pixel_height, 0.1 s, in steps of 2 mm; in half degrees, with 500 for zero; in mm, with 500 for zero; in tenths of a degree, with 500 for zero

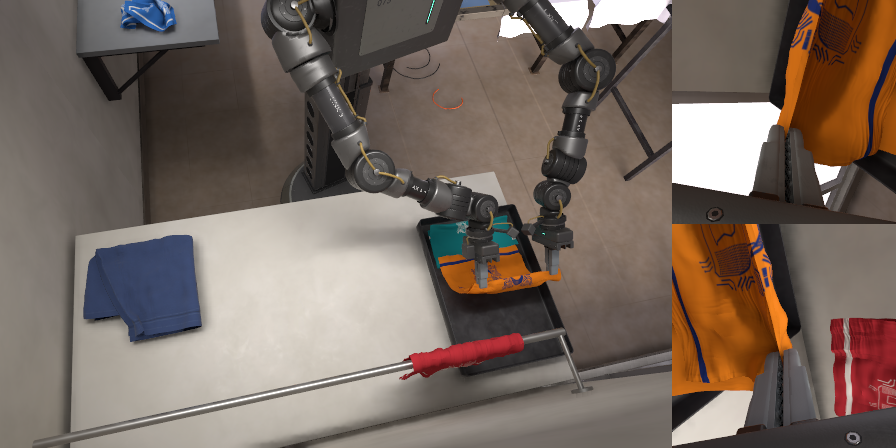R 465 1106 326, 16 60 -79, 12 -80 -58, 2. L 667 1107 367, 16 59 -79, -12 81 58, 2. Base. Camera 2089, 6 91 40, 100 -7 0

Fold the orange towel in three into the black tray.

R480288484500500500498 L550275484501500500498 B500500500
